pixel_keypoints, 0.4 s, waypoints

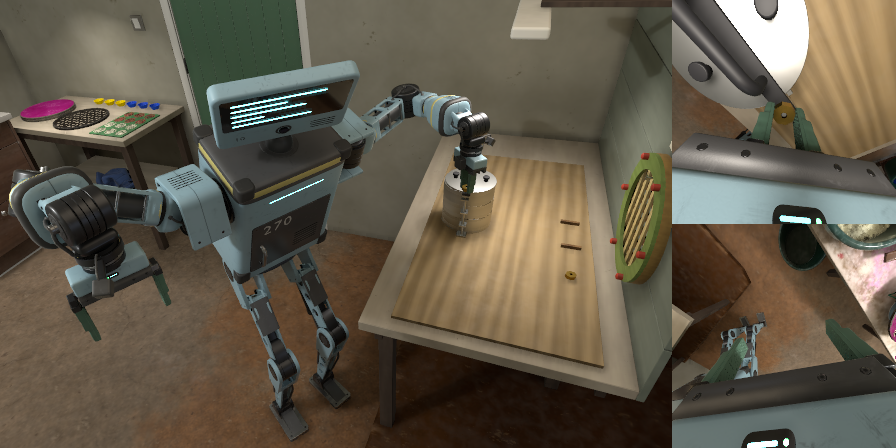R -352 156 763, 7 81 58, -79 40 -46, 110. L 422 -120 1428, 8 81 58, 33 53 -78, 27. Base. Camera 973, -7 -81 -58

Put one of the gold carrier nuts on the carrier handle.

R270554499 L633394500628446509630441492
